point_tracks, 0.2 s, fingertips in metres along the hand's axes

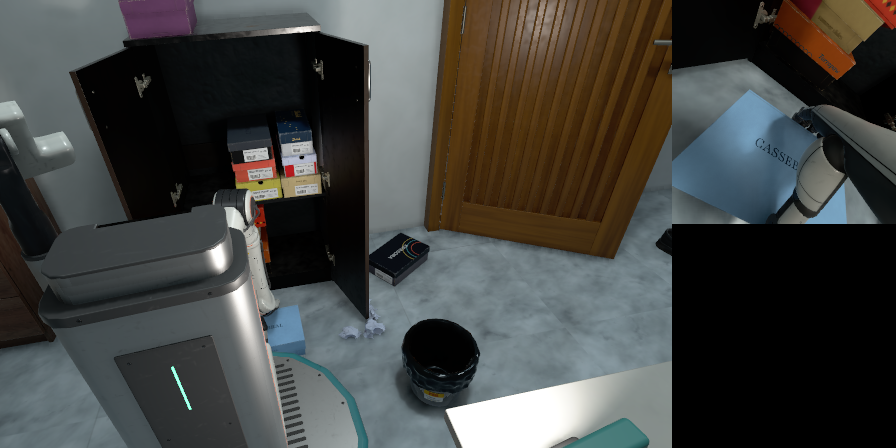R -286 424 1608, 6 87 49, -20 -47 86, 136, tips 20 -36 163, 31 170 163, 6 170 165, -18 170 160, -40 159 137. Base. Camera 1315, -5 -83 -56
0: (258.0, 306.9, 1.549)
1: (263.4, 344.6, 1.541)
2: (261.7, 316.9, 1.675)
3 thumb: (0.020, -0.036, 0.163)
4 index: (0.031, 0.170, 0.163)
5 middle: (0.006, 0.170, 0.165)
6 ring: (-0.018, 0.170, 0.160)
7 little: (-0.040, 0.159, 0.137)
base: (0.000, 0.000, 0.000)

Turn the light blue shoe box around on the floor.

0: (259.1, 309.2, 1.547)
1: (261.2, 347.0, 1.543)
2: (265.5, 317.4, 1.676)
3 thumb: (0.023, -0.018, 0.170)
4 index: (0.029, 0.151, 0.171)
5 middle: (0.005, 0.158, 0.168)
6 ring: (-0.018, 0.164, 0.162)
